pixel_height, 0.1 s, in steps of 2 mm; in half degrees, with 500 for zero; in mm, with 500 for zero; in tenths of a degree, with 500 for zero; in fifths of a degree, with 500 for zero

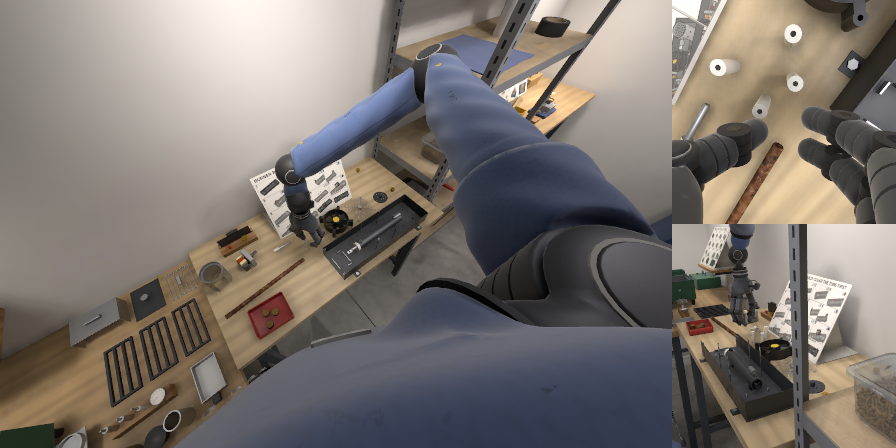R -115 788 477, 1 100 4, 92 0 -39, 27, tips 0 -25 177, 15 24 178, -15 24 178. Base. Head -24 55. Camera 1727, 0 82 57, 100 0 0

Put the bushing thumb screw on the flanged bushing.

R294236470501480500501t500500500i500500500m500500500 B500500500
